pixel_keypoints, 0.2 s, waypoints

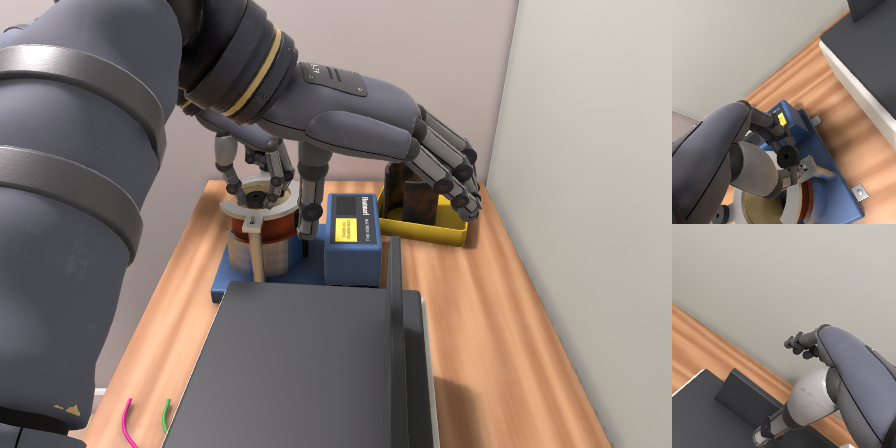R 35 -13 395, 21 74 64, 97 -25 -3, 96, tips 15 -12 123, 21 106 124, 4 106 125, -13 107 122, -28 104 102. L -108 -38 686, 1 84 54, -100 -1 4, 21, tips 15 -29 124, 24 -65 126, 6 -65 125, -10 -42 57, -22 -41 51. Base. Camera 517, 0 -84 -54

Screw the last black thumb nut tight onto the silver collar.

R515258501 L406339505405465504424466505t502484496i499509498m500508497r500500500l500500500 B500500500
